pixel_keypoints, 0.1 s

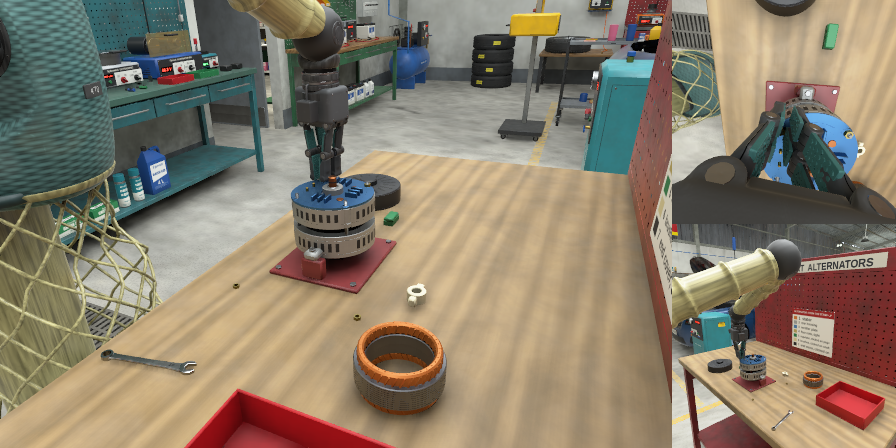R -19 -102 864, 5 91 42, 78 23 -58, 10. Camera 424, -4 -90 -42

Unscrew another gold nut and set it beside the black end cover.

R482317503480415497492416510
